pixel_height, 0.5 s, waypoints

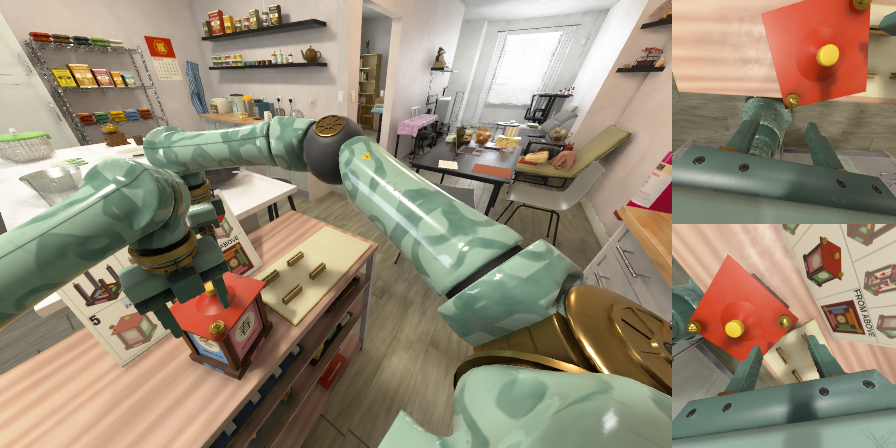R -279 319 398, -1 100 0, -60 -1 80, 62. L -219 321 227, 0 100 0, 70 0 71, 62. Base. Head -45 33. Camera 572, 0 54 84, 100 0 0

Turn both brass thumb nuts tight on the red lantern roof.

R238227294500500500506 L169338292500500500506 B500500500
